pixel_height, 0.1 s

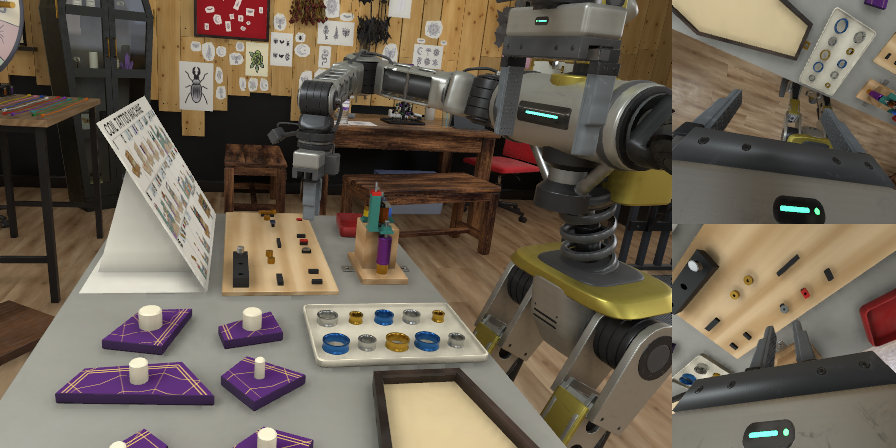R -26 290 987, 0 100 0, 25 0 97, 24. L 217 64 565, 0 100 0, -35 0 94, 110. Base. Camera 383, 2 30 95, 100 -7 0

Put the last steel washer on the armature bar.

R305225063499480500500 L540132319 B500500500
